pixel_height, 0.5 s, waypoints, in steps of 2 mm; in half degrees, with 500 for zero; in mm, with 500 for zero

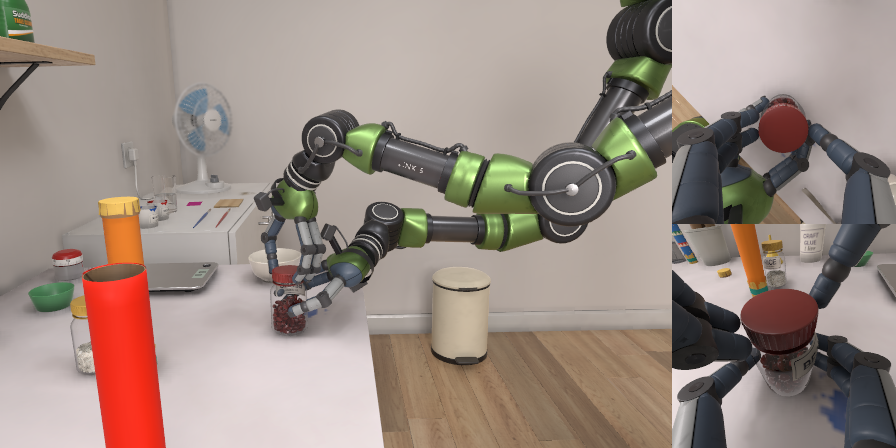R -84 327 821, -85 43 -31, -34 0 94, 53, tips 0 -35 145, 12 35 147, -12 36 146. L -86 269 823, -12 98 -13, -73 0 68, 54, tips 0 36 145, 12 -35 147, -12 -35 146. Camera 1117, -1 23 97, 100 2 0

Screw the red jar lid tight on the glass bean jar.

R290301395500500500485t500528491i500476494m500475494 L287268424501484501495t500496500i500505500m500505500
